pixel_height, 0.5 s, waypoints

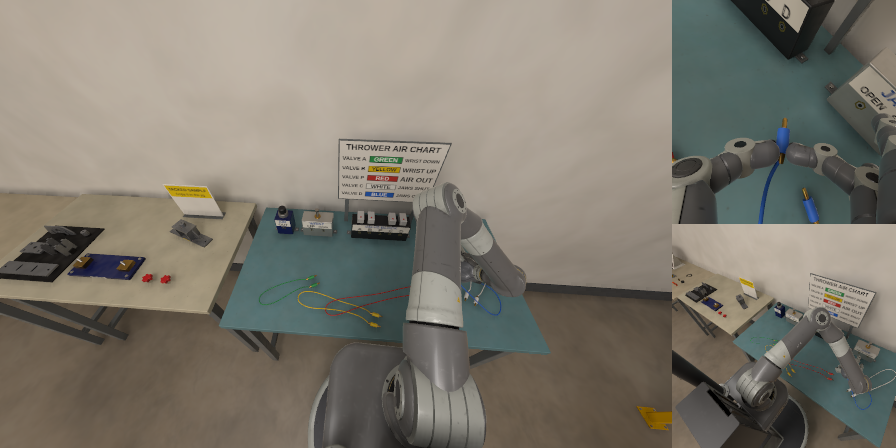R 464 842 515, -29 70 65, 75 -26 61, 5, tips 0 -17 159, 30 99 175, 0 12 160, -30 100 174. Base. Head 6 49. Camera 916, 0 75 66, 100 0 0

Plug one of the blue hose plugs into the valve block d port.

R414251071508562483495t500521485i500500500m500470478r500501500 B500500500 E499500
